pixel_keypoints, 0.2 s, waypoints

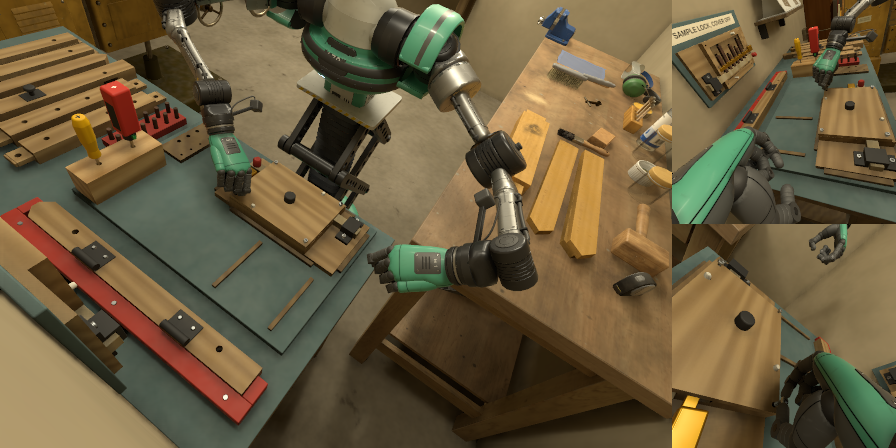R -241 -77 830, -27 73 62, 62 63 -47, 0, tips 18 34 106, 19 56 108, 6 43 69, -9 40 62, -21 39 56. L 101 79 650, -23 28 93, 97 13 21, 12, tips 18 -28 107, 18 -66 108, 7 -44 74, -10 -40 66, -21 -39 59. Base. Camera 1515, 21 -61 -77

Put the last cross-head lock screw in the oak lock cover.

R403387503397449501400455505t500501500i500498499m500500501r500500500l500500501 L582543500562563501544561499t500500501i500501501m500500500r500500500l500500499 B500500500
